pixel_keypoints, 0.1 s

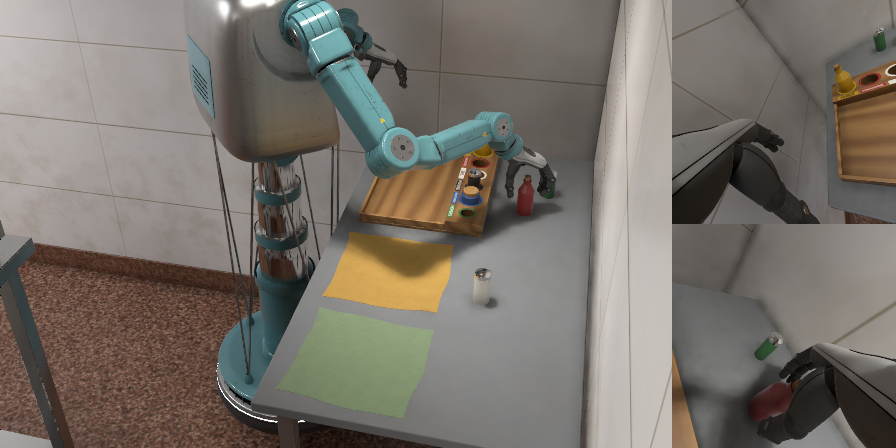R 462 -81 2003, 3 82 57, 99 -12 11, 62, tips 15 8 125, 21 85 126, 4 85 126. L 133 -373 2263, 4 82 57, -91 27 -32, 96, tips 15 12 123, 21 -106 124, 4 -106 125. Base. Camera 1147, -3 -82 -57

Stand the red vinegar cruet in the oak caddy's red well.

R693386501672454501704447501t500500500i500500500m500500500 B500500500
